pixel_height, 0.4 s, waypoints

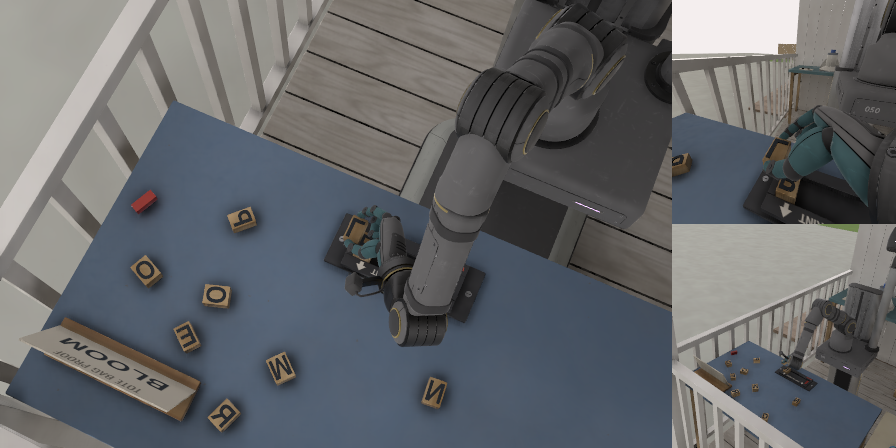R 23 1213 390, -61 71 36, 42 -10 90, 23, tips 13 15 104, 13 62 105, 5 38 53. Base. Camera 1301, -1 95 31, 100 1 0

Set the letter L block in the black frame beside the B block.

R356228088500500500485t500512498i501488498m500500500 B500553500
